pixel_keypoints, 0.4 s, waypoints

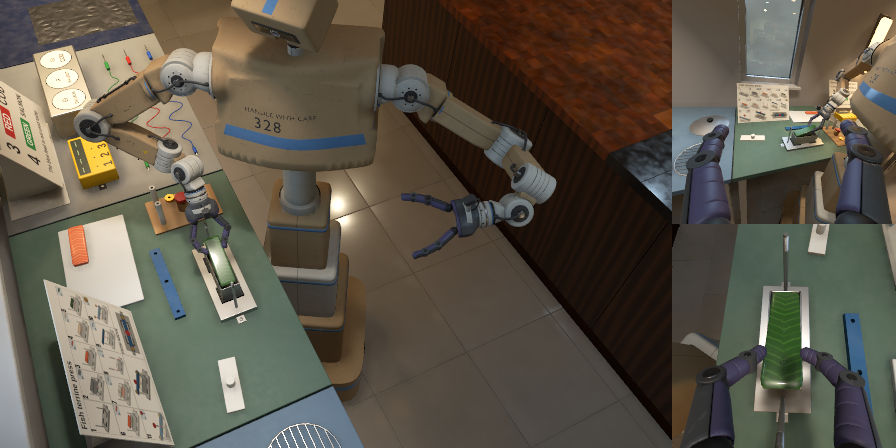R -346 66 1733, 24 90 35, -90 34 -26, 37, tips 0 -28 146, 0 26 146. L 174 3 1387, -99 15 2, -12 -88 45, 126, tips 0 75 146, 0 -74 147. Base. Camera 1528, 3 -62 -78

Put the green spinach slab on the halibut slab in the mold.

R366485512387539511373546513t500518494i500473490 L627489500569459500581543500 B500500500
